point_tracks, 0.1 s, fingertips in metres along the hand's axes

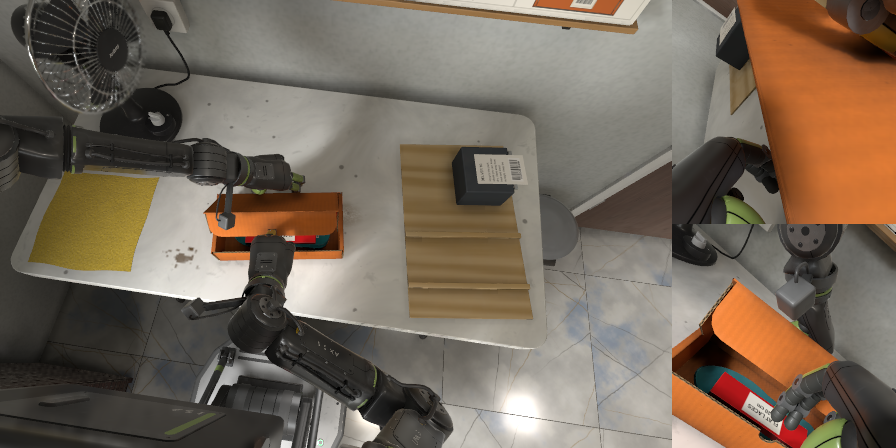R -132 71 722, -2 17 98, -1 -98 17, 32, tips 15 24 124, 24 70 125, 7 72 126, -10 41 66, -21 39 60. L -134 -80 834, -6 12 99, -99 12 -8, 62, tips 14 -9 124, 23 -85 126, 7 -85 125, -10 -40 66, -22 -39 59. Base. Camera 809, 1 -35 -94
0: (257.8, 253.3, 0.603)
1: (268.9, 271.7, 0.717)
2: (269.4, 245.8, 0.726)
3 thumb: (0.015, 0.024, 0.124)
4 index: (0.024, 0.070, 0.125)
5 middle: (0.007, 0.072, 0.126)
6 ring: (-0.010, 0.041, 0.066)
7 little: (-0.021, 0.039, 0.060)
10: (271.0, 175.6, 0.715)
11: (259.3, 190.7, 0.831)
12: (294.7, 186.6, 0.837)
13 thumb: (0.014, -0.009, 0.124)
14 index: (0.023, -0.085, 0.126)
15 middle: (0.007, -0.085, 0.125)
16 ring: (-0.010, -0.040, 0.066)
17 little: (-0.022, -0.039, 0.059)
base: (0.000, 0.000, 0.000)

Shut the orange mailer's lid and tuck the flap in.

0: (260.1, 253.4, 0.620)
1: (270.5, 268.6, 0.736)
2: (270.9, 241.5, 0.742)
4 index: (0.024, 0.071, 0.125)
5 middle: (0.007, 0.078, 0.127)
6 ring: (-0.010, 0.040, 0.065)
10: (271.3, 176.8, 0.715)
11: (259.1, 191.8, 0.831)
12: (295.3, 187.6, 0.837)
13 thumb: (0.019, -0.007, 0.124)
14 index: (0.024, -0.085, 0.126)
17 little: (-0.021, -0.040, 0.059)
